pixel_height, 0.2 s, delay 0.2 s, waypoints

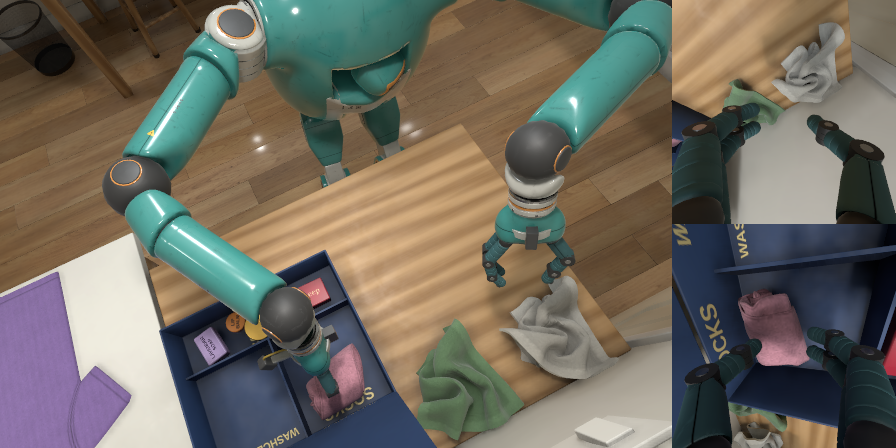R -93 772 44, 11 97 -23, -40 26 88, 50, tips 0 -34 146, 12 33 147, -12 33 147. L 238 662 175, 14 89 -43, 97 -22 -13, 52, tips 0 35 146, 12 -35 147, -12 -34 147. Base. Camera 852, -9 92 38, 100 9 0

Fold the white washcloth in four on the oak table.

R322364111505514501501t500499500i500501500m500500501 L512292161510514474498t500499500i500501500m500501500 B500500500
